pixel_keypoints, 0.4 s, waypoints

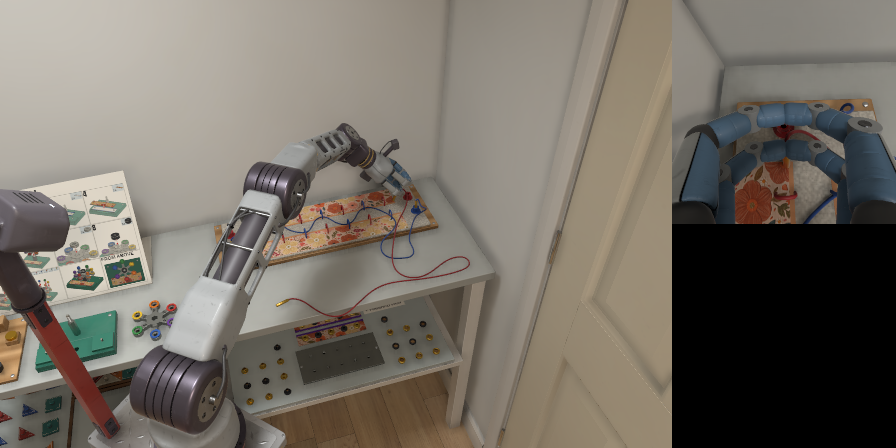R 197 -116 1633, 72 39 57, 25 62 -74, 0, tips 18 -4 131, 18 5 131, -18 7 131, -18 -5 132. Camera 1082, -5 -75 -66

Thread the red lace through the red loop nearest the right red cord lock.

R532410498559434500562443496t500521481i500468469m500467469r500532468
